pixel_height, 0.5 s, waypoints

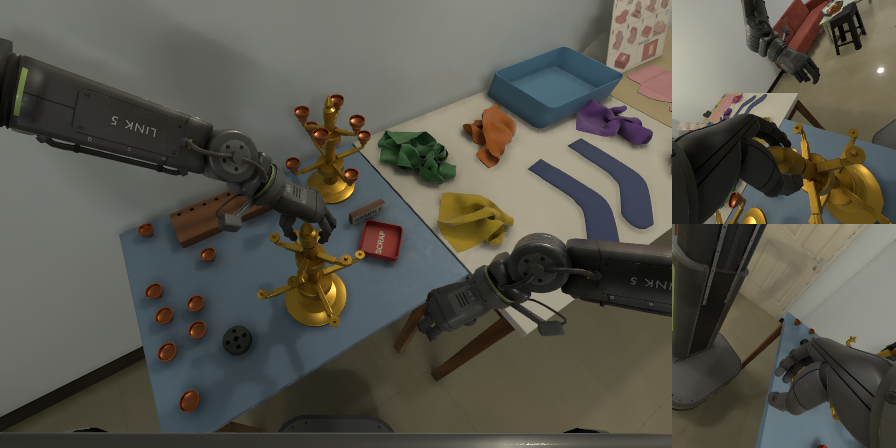R 180 548 167, 0 100 0, -97 0 -26, 20, tips 13 23 105, 20 56 105, 5 56 106, -8 34 55, -18 33 50. L -50 461 303, 0 100 0, -100 0 -2, 36, tips 13 -15 104, 20 -63 105, 5 -64 105, -8 -33 55, -18 -32 50. Base. Head 0 54. Camera 730, 0 81 58, 100 0 0

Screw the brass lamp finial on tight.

R440328182500500500501t500500500i500500500m500500500r500500500l500500500 L307235269500500500490t500495500i500504500m500505500r500500499l500500500 B500500500 E501500
